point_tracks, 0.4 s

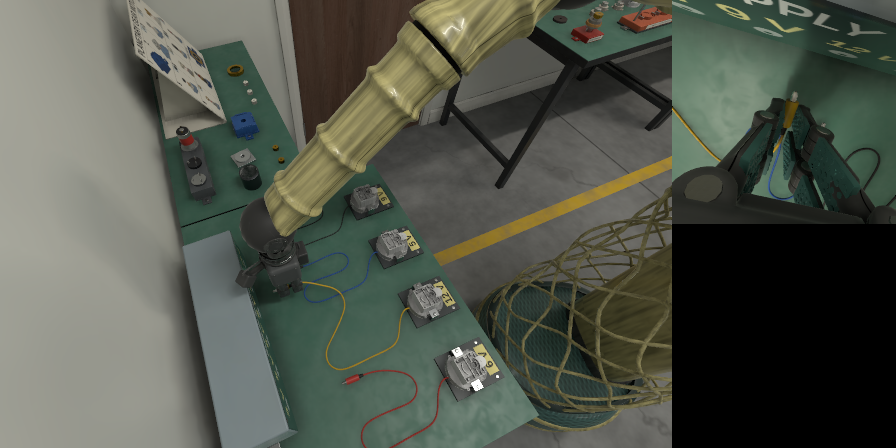R -100 127 710, 2 55 84, -36 -78 51, 11. Camera 720, -2 -55 -84
0: (279.1, 256.8, 0.610)
1: (290.1, 289.3, 0.702)
2: (286.0, 276.7, 0.718)

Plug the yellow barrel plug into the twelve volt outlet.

0: (259.6, 248.9, 0.615)
1: (272.5, 280.0, 0.710)
2: (269.7, 272.0, 0.720)
